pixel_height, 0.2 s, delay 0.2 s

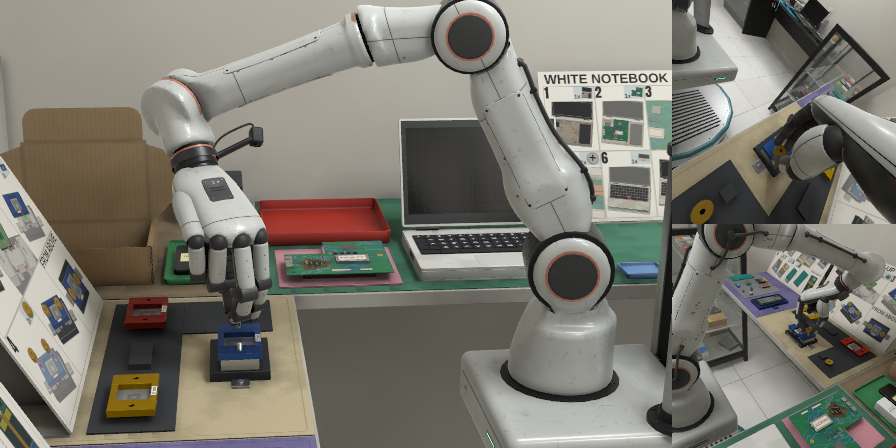R -132 578 1428, 0 100 0, 50 0 -87, 16, tips 21 48 177, 34 85 178, 8 84 177, -15 61 79, -31 60 72. Base. Camera 648, 0 31 95, 100 -1 0

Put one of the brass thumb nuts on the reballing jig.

R237307066500500500485t502514496i499493498m501495498r500501500l501500500 B500500500
